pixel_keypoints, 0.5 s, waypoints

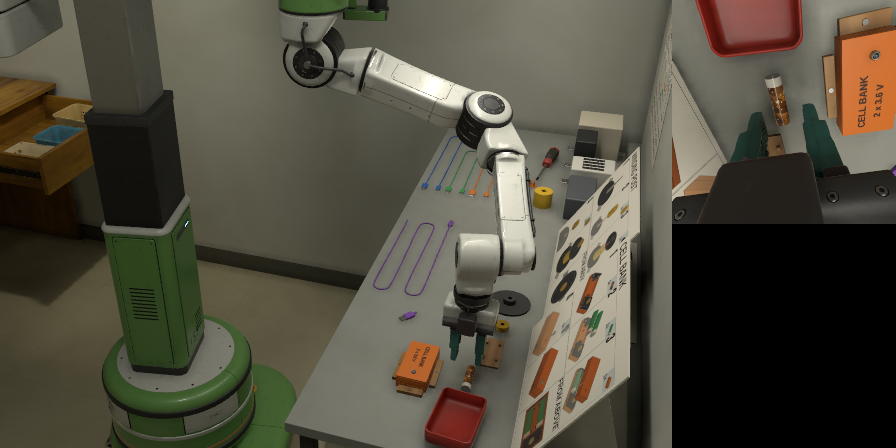R 250 249 1434, 1 86 50, -94 -16 31, 36. Base. Camera 1008, -1 -87 -50

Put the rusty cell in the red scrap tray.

R635651519644730517617720517 B500500500
